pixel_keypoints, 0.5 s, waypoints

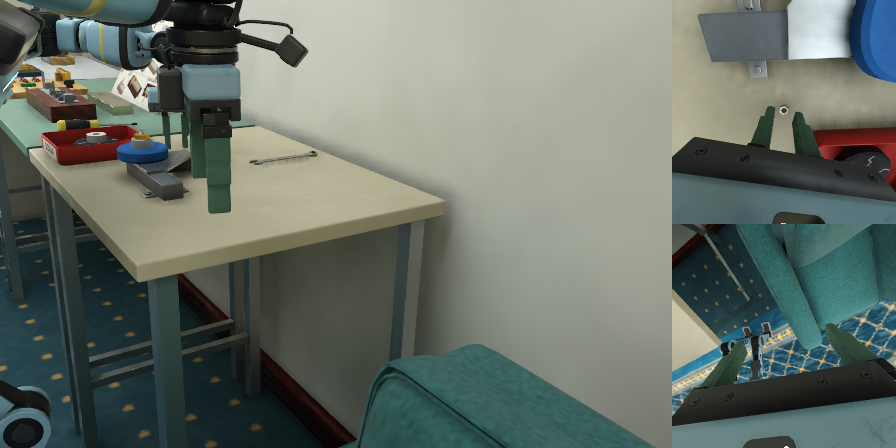R -129 -43 662, -3 94 35, 32 34 -88, 110. L -357 -182 1448, -4 94 35, -94 8 -32, 26. Base. Camera 380, 3 -94 -35

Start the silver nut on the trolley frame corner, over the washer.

R369258500 L339312506331392506352391506 B500500500
